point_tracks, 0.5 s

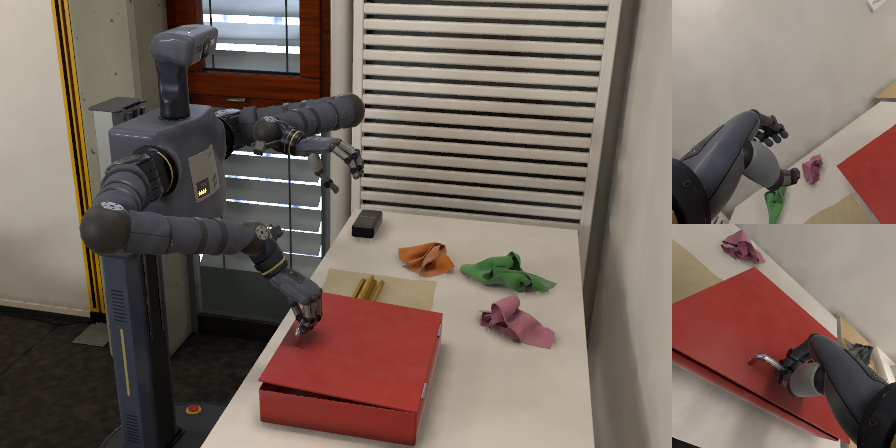R -67 213 1676, 0 93 38, 97 9 -22, 0, tips 15 46 123, 22 51 125, 6 48 124, -12 47 122, -29 56 110. L 20 -100 1794, 57 82 6, -71 46 53, 50, tips 15 -14 124, 21 -79 125, 4 -80 126, -12 -80 122, -27 -82 109. Base. Camera 1747, 0 -93 -38
0: (302.9, 272.1, 1.631)
1: (299.0, 322.3, 1.679)
2: (308.0, 323.4, 1.674)
3: (0.015, 0.046, 0.123)
4: (0.022, 0.051, 0.125)
5: (0.006, 0.048, 0.124)
6: (-0.012, 0.047, 0.122)
7: (-0.029, 0.056, 0.110)
10: (313.8, 135.9, 1.787)
11: (332.9, 186.9, 1.813)
12: (355.1, 171.8, 1.776)
13: (0.015, -0.014, 0.124)
14: (0.021, -0.079, 0.125)
15: (0.004, -0.080, 0.126)
16: (-0.012, -0.080, 0.122)
17: (-0.027, -0.082, 0.109)
base: (0.000, 0.000, 0.000)

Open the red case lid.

0: (304.4, 266.1, 1.625)
1: (300.6, 316.7, 1.673)
2: (309.6, 317.8, 1.668)
3: (0.021, 0.082, 0.100)
4: (0.019, 0.032, 0.114)
5: (0.005, 0.040, 0.119)
6: (-0.012, 0.047, 0.121)
7: (-0.027, 0.052, 0.109)
10: (313.9, 136.0, 1.788)
11: (333.0, 186.9, 1.813)
12: (355.1, 171.8, 1.776)
13: (0.015, -0.014, 0.125)
14: (0.021, -0.079, 0.126)
15: (0.004, -0.079, 0.125)
base: (0.000, 0.000, -0.001)
